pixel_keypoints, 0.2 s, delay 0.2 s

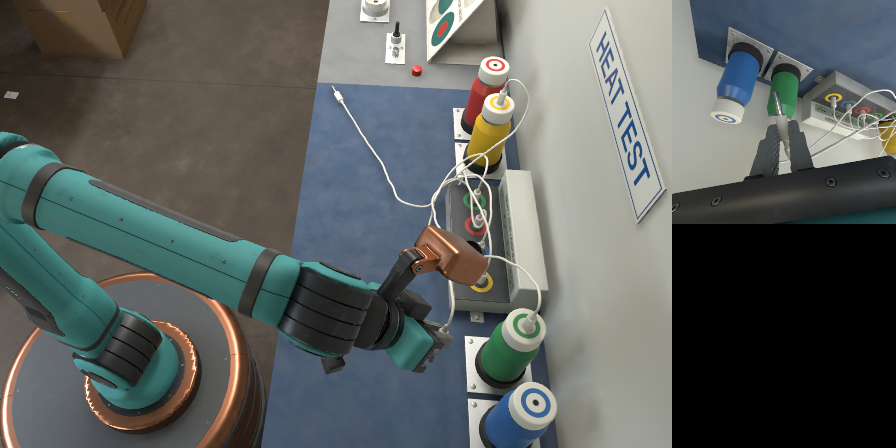R 138 151 725, 67 27 69, -50 -53 69, 12. Camera 906, -1 -56 -83

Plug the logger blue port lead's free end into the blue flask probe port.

R608715440692733400686710387
